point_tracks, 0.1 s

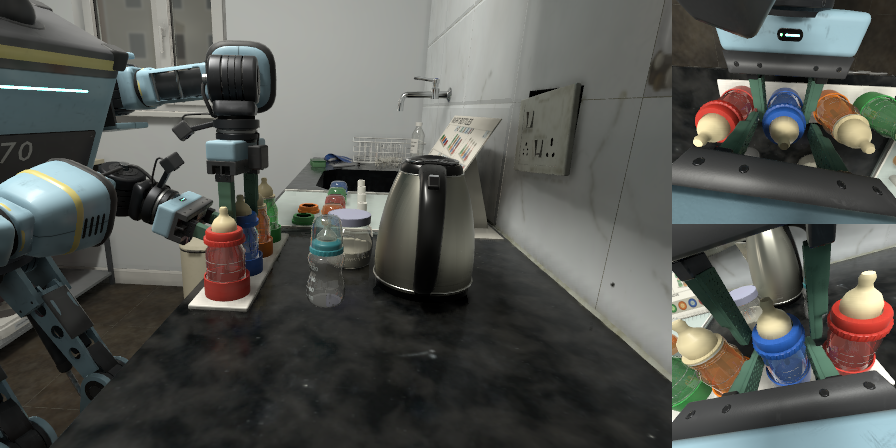R -160 22 672, 92 38 5, -6 27 -96, 55. L -155 -15 661, -2 96 26, 24 -25 94, 68. Base. Camera 276, 3 -96 -27
0: (170.0, 208.6, 0.666)
1: (244.7, 229.7, 0.708)
2: (231.6, 243.6, 0.636)
10: (236.4, 138.9, 0.629)
11: (251.5, 208.2, 0.702)
12: (226.7, 220.7, 0.619)
base: (0.000, 0.000, 0.000)

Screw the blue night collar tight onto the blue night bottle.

0: (170.0, 208.8, 0.666)
1: (243.9, 230.7, 0.703)
2: (232.5, 242.8, 0.640)
10: (236.4, 138.9, 0.629)
11: (248.7, 209.6, 0.691)
12: (230.3, 218.8, 0.630)
